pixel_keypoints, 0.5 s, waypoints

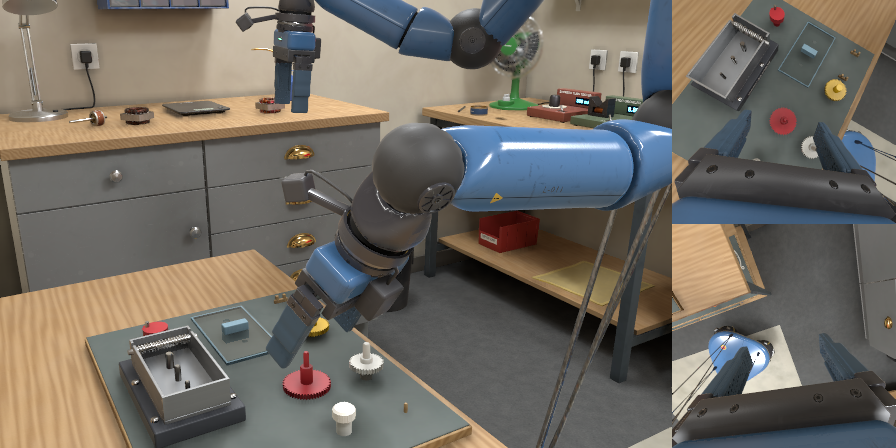R -82 -222 1178, -8 95 31, -36 -32 88, 94. L -22 111 669, -40 70 59, 65 -24 72, 88. Base. Camera 400, -1 -95 -31

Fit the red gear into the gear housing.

R458213500 L511575535482670502448700563 B500500500
